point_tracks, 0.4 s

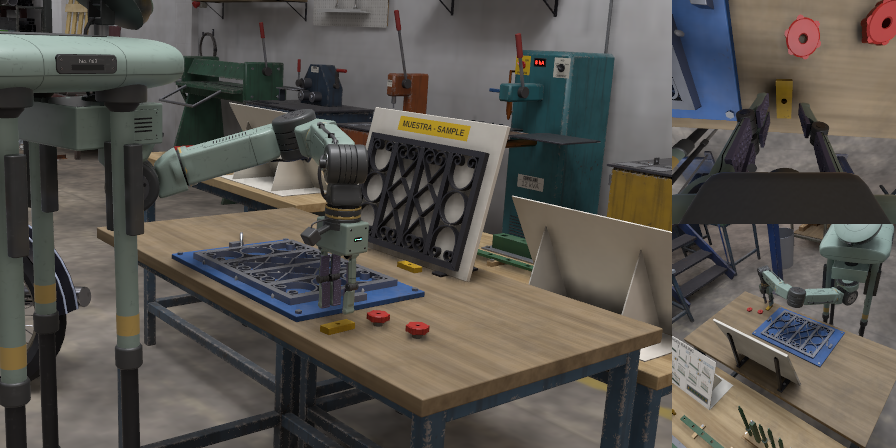R 5 136 1522, -4 97 22, 65 19 -74, 38. Base. Camera 1359, 4 -98 -22
0: (341.0, 233.7, 1.496)
1: (327.7, 294.9, 1.543)
2: (348.8, 303.3, 1.501)
base: (0.000, 0.000, 0.000)

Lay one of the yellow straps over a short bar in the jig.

0: (340.7, 241.3, 1.499)
1: (327.4, 302.1, 1.546)
2: (348.4, 310.7, 1.504)
